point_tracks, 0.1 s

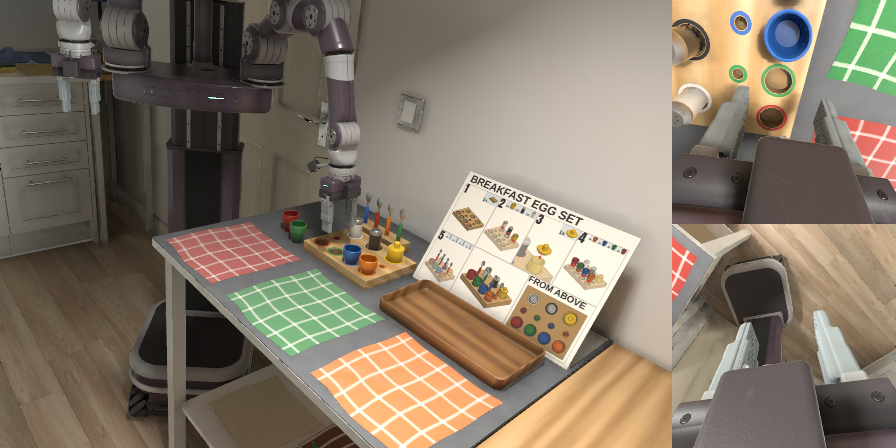R -608 -278 1301, -11 90 42, -99 -7 -10, 55. L 6 0 1362, -6 93 36, -75 20 -63, 64. Base. Camera 1474, 11 -90 -42
0: (75.3, 54.2, 1.250)
1: (96.3, 107.6, 1.304)
2: (63.5, 104.7, 1.297)
10: (340.1, 176.7, 1.319)
11: (324.4, 226.3, 1.336)
12: (349.6, 219.7, 1.389)
base: (0.000, 0.000, 0.000)

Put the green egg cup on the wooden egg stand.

0: (75.2, 54.2, 1.250)
1: (96.3, 107.6, 1.304)
2: (63.5, 104.7, 1.297)
10: (328.0, 171.4, 1.343)
11: (311.6, 219.7, 1.363)
12: (336.8, 213.4, 1.416)
